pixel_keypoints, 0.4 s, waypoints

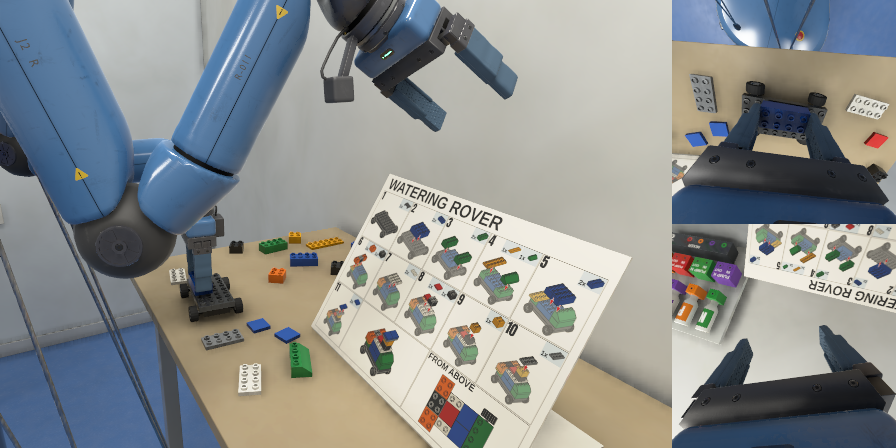R 144 -137 538, 78 51 37, -51 16 85, 94. L -253 97 901, -4 95 31, -43 -29 85, 62. Base. Camera 449, 3 -95 -32

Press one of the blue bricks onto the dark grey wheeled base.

R549209501 L360487501360567498368591507 B500500500
